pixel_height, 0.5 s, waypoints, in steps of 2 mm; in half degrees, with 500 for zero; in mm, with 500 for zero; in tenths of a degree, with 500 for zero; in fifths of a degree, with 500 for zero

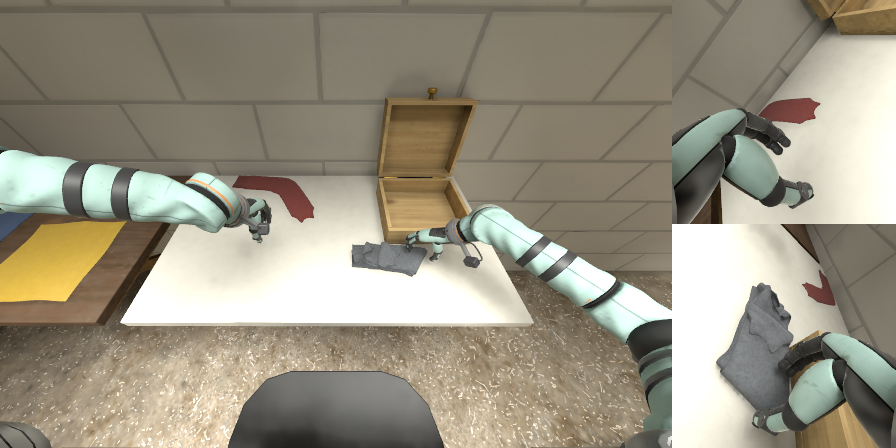R 244 541 358, 0 100 0, -85 0 53, 51, tips 13 7 104, 18 71 106, 3 71 105. L -174 411 340, 0 100 0, -9 0 -100, 45, tips 13 -11 104, 17 -68 105, 3 -69 105. Base. Head 0 45. Camera 1425, 0 76 65, 100 0 0

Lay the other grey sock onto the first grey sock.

R417258427500502500484t500509500i500492500m500491500 L262228507500500500499t500500500i500500500m500500500 B500500500
